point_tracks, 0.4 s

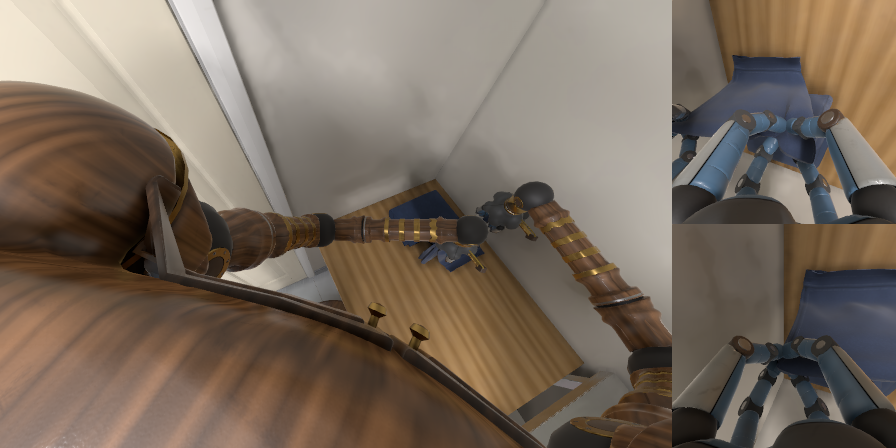R 605 -25 872, 26 17 95, -92 -24 30, 6, tips 0 -12 174, 11 -4 172, -4 14 174, -12 2 174. L 432 76 851, 29 21 94, -26 96 -13, 13, tips 0 16 173, 13 5 173, 1 -17 175, -14 -4 173. Base. Camera 971, 0 -44 -90
0: (504.6, 209.5, 0.758)
1: (494.4, 217.3, 0.868)
2: (486.8, 215.7, 0.876)
3: (0.000, -0.012, 0.174)
4: (0.011, -0.004, 0.172)
5: (-0.004, 0.014, 0.174)
6: (-0.012, 0.002, 0.174)
10: (455.7, 238.5, 0.738)
11: (448.0, 247.3, 0.849)
12: (449.7, 238.7, 0.853)
13: (0.000, 0.016, 0.173)
14: (0.013, 0.005, 0.173)
15: (0.001, -0.017, 0.175)
16: (-0.014, -0.004, 0.173)
base: (0.000, 0.000, 0.000)

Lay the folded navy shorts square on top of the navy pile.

0: (493.0, 205.7, 0.793)
1: (483.4, 213.1, 0.905)
2: (477.9, 211.8, 0.911)
3: (0.000, 0.005, 0.161)
4: (-0.015, 0.000, 0.154)
5: (0.000, -0.015, 0.152)
6: (0.017, 0.000, 0.152)
10: (446.2, 233.5, 0.773)
11: (440.0, 240.8, 0.884)
12: (441.0, 235.8, 0.887)
13: (0.000, -0.001, 0.162)
14: (-0.012, 0.000, 0.154)
15: (0.000, 0.013, 0.153)
16: (0.013, 0.000, 0.154)
